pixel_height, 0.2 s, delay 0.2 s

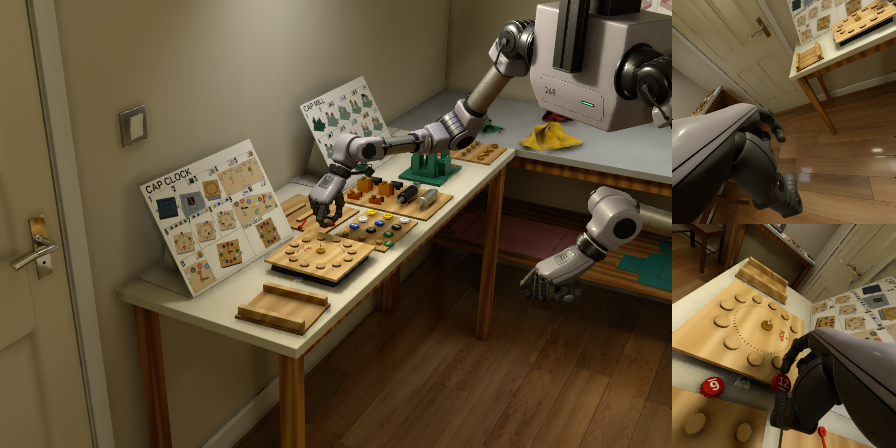R -16 979 2086, 1 100 0, -68 0 -73, 13, tips 15 26 109, 22 64 110, 5 45 64, -12 43 57, -28 40 52. L 438 864 1464, 0 100 0, 100 0 1, 28, tips 16 -17 109, 24 -76 110, 5 -43 74, -11 -40 66, -27 -38 59. Base. Camera 1037, 0 42 91, 100 0 0

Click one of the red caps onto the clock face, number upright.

R315227062501563501487t501508497i499491496m500500499r500500499l500500499 L549304173500500500499t500499500i501500500m500500500r500500500l500500500 B500500500
